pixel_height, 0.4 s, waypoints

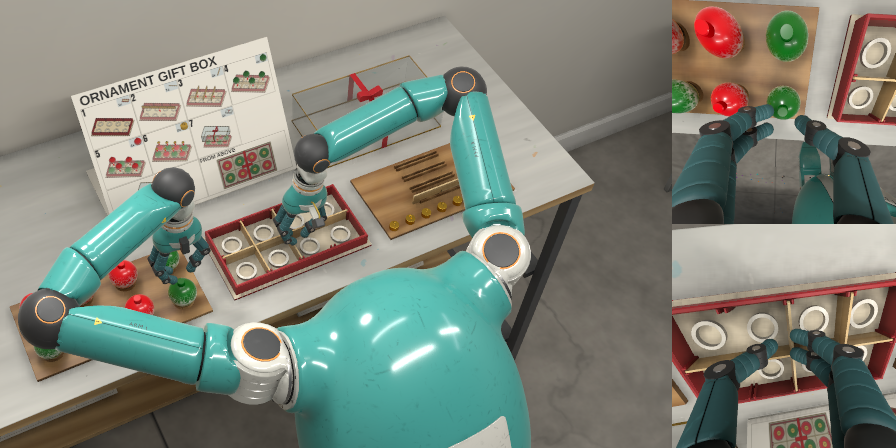R 0 1486 1141, -10 99 -3, -90 -11 -41, 13, tips 0 -16 146, 12 15 146, -12 14 146. L -220 1432 1004, -3 100 -1, 88 3 47, 23, tips 0 21 145, 12 -19 147, -12 -19 147. Base. Camera 1543, 4 79 62, 100 -5 0

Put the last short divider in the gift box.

R337214068500549500501t500500500i500500500m500500500 L180269110500500500499t500500500i500500500m500500500 B500500500
